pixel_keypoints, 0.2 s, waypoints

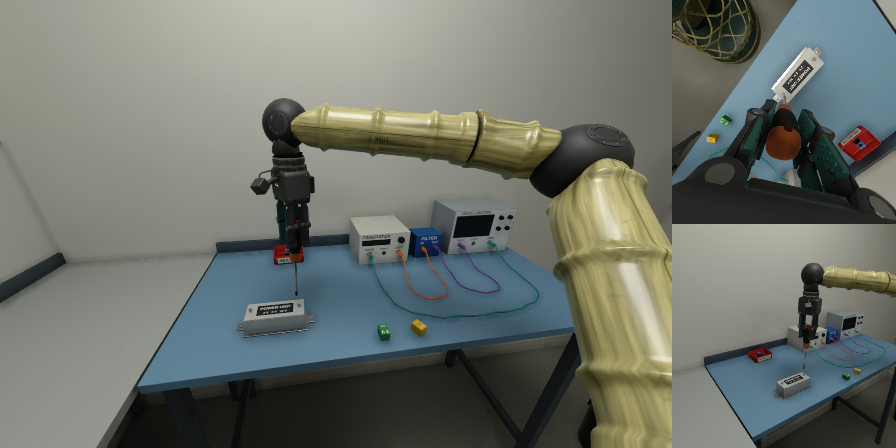R -95 25 539, -1 92 39, -54 -33 77, 31. Base. Camera 483, 0 -92 -39

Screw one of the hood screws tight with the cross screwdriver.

R454436501465518520451512483 B500500500
